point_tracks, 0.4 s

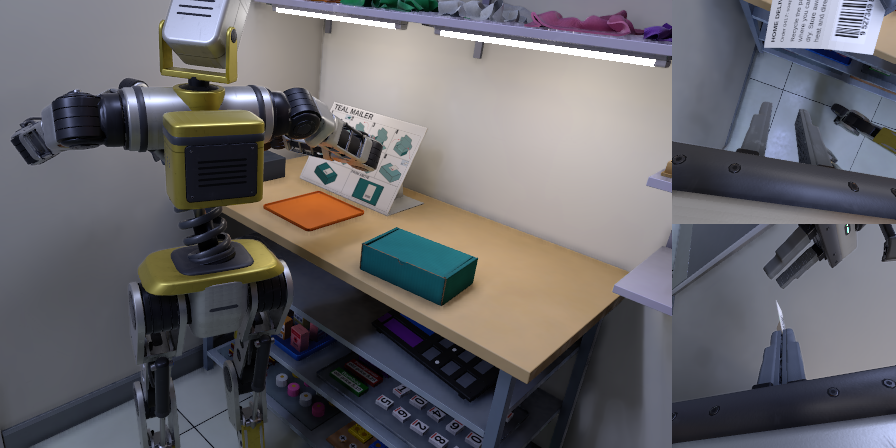R -373 -218 1625, -98 19 2, -19 -96 -18, 0. L -499 -187 1576, 14 77 63, 78 31 -55, 27. Base. Camera 660, 8 -91 -40
0: (248.1, 141.2, 1.622)
1: (208.9, 152.4, 1.626)
2: (207.3, 145.6, 1.623)
10: (145.0, 120.0, 1.501)
11: (164.9, 159.3, 1.563)
12: (154.9, 155.3, 1.588)
base: (0.000, 0.000, 0.000)

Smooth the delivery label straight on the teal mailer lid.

0: (248.2, 141.5, 1.622)
1: (209.1, 152.7, 1.627)
2: (207.5, 145.9, 1.623)
10: (145.0, 120.0, 1.500)
11: (164.8, 159.3, 1.562)
12: (154.8, 155.3, 1.588)
base: (-0.001, 0.000, -0.011)
